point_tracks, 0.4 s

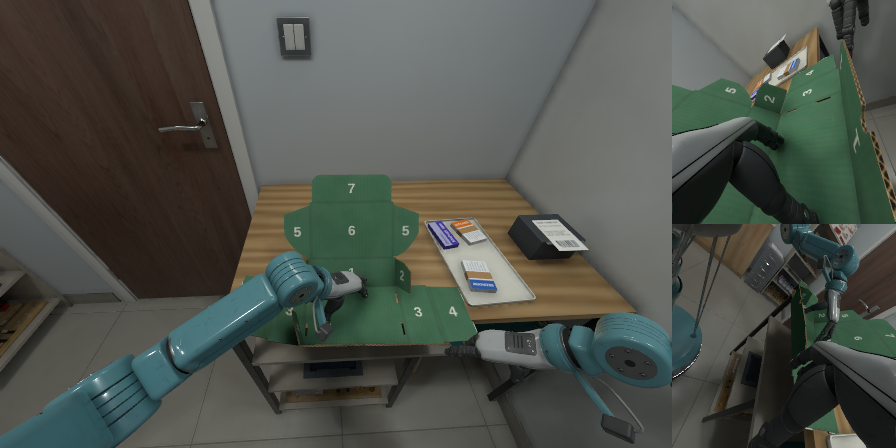R 279 269 488, 4 67 74, -92 -27 29, 72, tips 15 -12 123, 15 106 123, 6 43 75. L 21 191 585, 1 73 69, -77 45 -46, 96, tips 16 9 122, 22 -106 124, 4 -107 126. Base. Head -2 42. Camera 550, 0 -74 -67
0: (509.9, 343.6, 0.399)
1: (507.2, 373.8, 0.474)
2: (455.3, 353.5, 0.501)
3: (0.015, -0.012, 0.123)
4: (0.015, 0.106, 0.123)
5: (0.006, 0.043, 0.075)
10: (344.7, 275.7, 0.503)
11: (324.3, 321.9, 0.559)
12: (362.2, 291.6, 0.612)
13: (0.016, 0.009, 0.122)
14: (0.022, -0.106, 0.124)
15: (0.004, -0.107, 0.126)
base: (0.000, 0.000, 0.000)
head: (-0.039, 0.737)

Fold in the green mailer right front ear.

0: (477.6, 307.3, 0.435)
1: (479.6, 342.2, 0.510)
2: (432.0, 327.8, 0.532)
5: (0.006, 0.043, 0.074)
10: (344.1, 279.4, 0.514)
11: (323.2, 325.4, 0.566)
12: (360.4, 295.7, 0.622)
13: (0.018, 0.008, 0.123)
15: (0.003, -0.112, 0.125)
